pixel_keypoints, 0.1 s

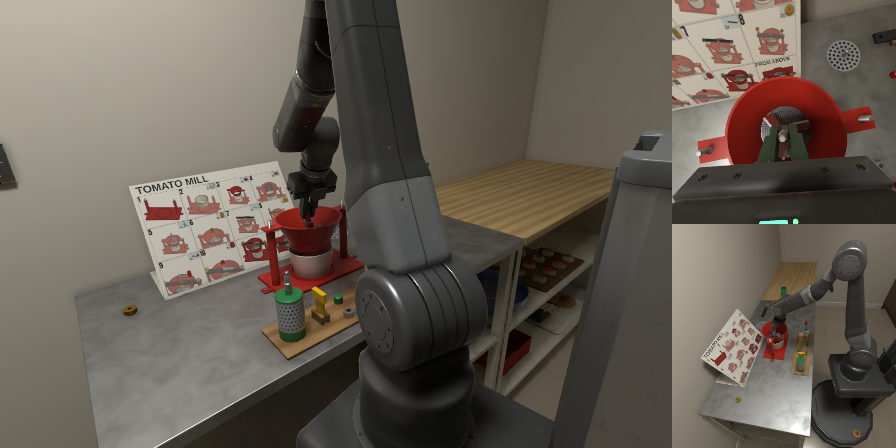R -74 -30 914, -18 72 67, 86 -22 46, 13. Base. Camera 475, -4 -93 -36

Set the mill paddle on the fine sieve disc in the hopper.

R477428502467485505474482498 B500500500
